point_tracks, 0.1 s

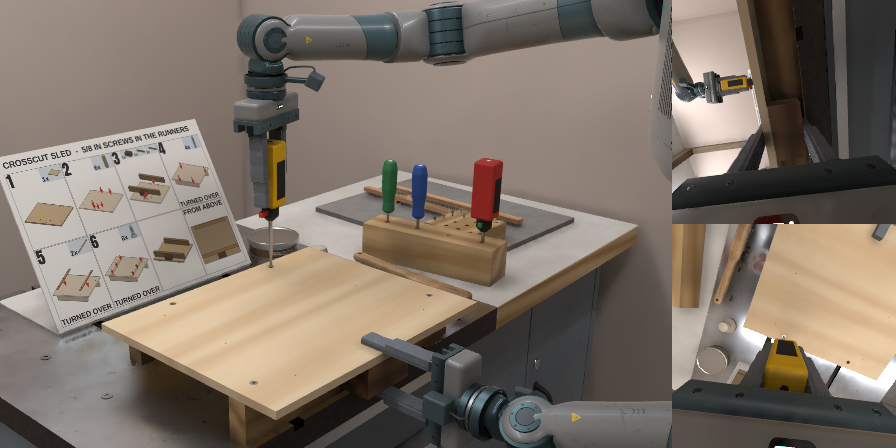R -110 -46 1452, 1 95 31, -46 28 -84, 42. L 51 196 1231, -73 -23 64, -1 95 32, 60. Base. Camera 624, 1 -95 -32
0: (266.5, 123.9, 1.414)
1: (278.4, 190.4, 1.478)
2: (259.1, 200.0, 1.426)
10: (440.2, 392.0, 1.154)
11: (370.4, 387.1, 1.244)
12: (371.8, 336.5, 1.218)
base: (0.000, 0.000, 0.000)

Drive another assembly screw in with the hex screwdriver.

0: (267.4, 129.6, 1.419)
1: (278.2, 196.6, 1.478)
2: (261.2, 204.5, 1.435)
10: (440.4, 391.5, 1.154)
11: (370.9, 374.3, 1.238)
12: (371.6, 348.8, 1.225)
